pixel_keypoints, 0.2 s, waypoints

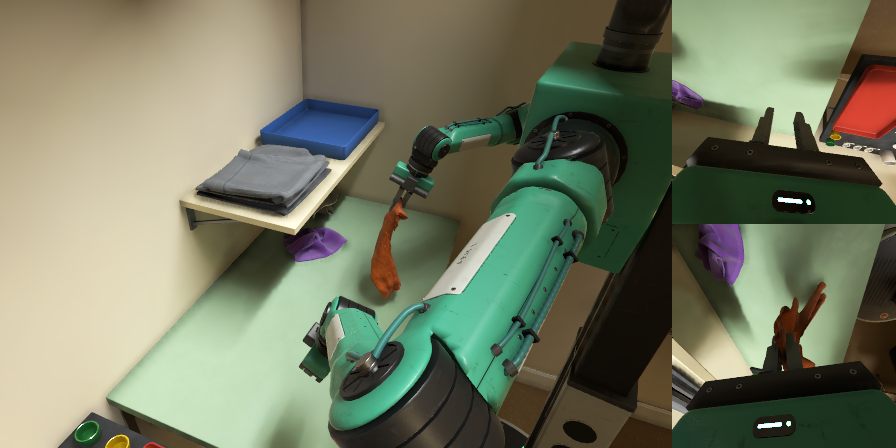R 167 -43 1226, -40 80 45, 87 48 -7, 7. L -40 269 852, -29 54 79, -52 61 -60, 30. Base. Camera 953, 2 -83 -56

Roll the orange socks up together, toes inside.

R579421500555473500562478500 L496674500 B500500500
